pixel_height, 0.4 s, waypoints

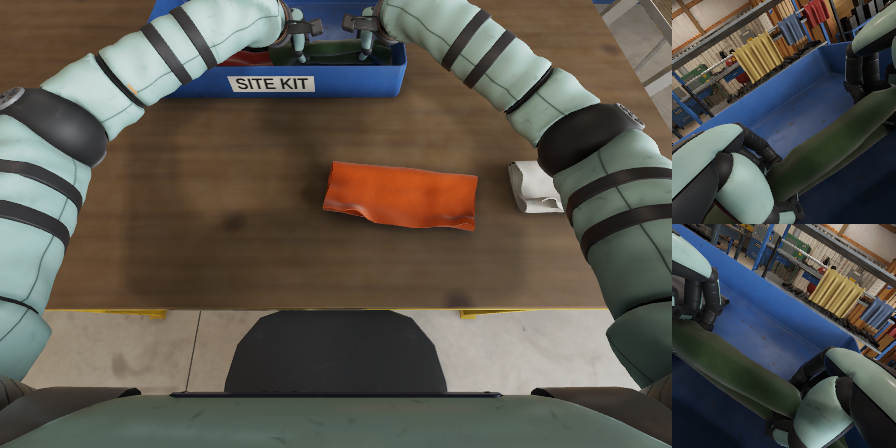R 45 367 524, -28 95 11, 0 -12 99, 0, tips 15 33 91, 16 46 91, 5 38 53. L -58 367 523, 27 95 14, 2 14 -99, 2, tips 13 -28 93, 15 -48 92, 6 -38 50. Base. Head 0 55. Camera 393, 0 93 37, 100 0 0

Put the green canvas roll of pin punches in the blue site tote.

R356055023502500500500t501508496i501494497m500499501 L307054025501500500498t504481489i503513491m500500503 B500500500
